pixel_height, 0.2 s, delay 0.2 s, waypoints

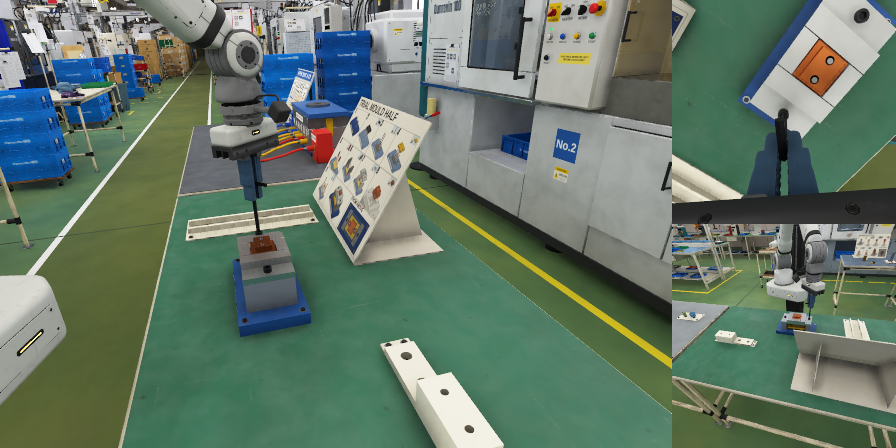R -154 238 690, 1 100 0, -54 1 -84, 5. Base. Camera 405, -2 40 91, 100 4 0

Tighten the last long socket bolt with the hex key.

R252191168499387500495 B499500500
